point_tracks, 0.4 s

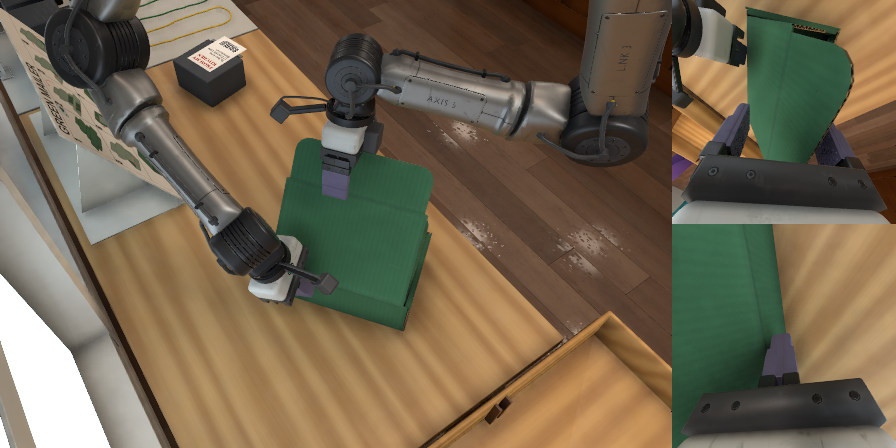R -57 105 897, 39 47 79, -27 88 -38, 0. L 13 -79 842, -7 72 69, 31 -64 71, 78. Base. Camera 858, 2 -60 -80
0: (263.8, 256.6, 0.802)
1: (302.0, 281.7, 0.901)
2: (298.3, 293.0, 0.893)
10: (350.3, 103.4, 0.760)
11: (352.4, 154.2, 0.877)
12: (333.3, 190.5, 0.808)
base: (0.000, 0.000, 0.000)

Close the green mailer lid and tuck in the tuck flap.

0: (264.7, 254.3, 0.804)
1: (302.7, 279.4, 0.903)
2: (299.0, 291.0, 0.895)
10: (351.3, 119.5, 0.792)
11: (352.2, 167.6, 0.908)
12: (334.5, 202.8, 0.838)
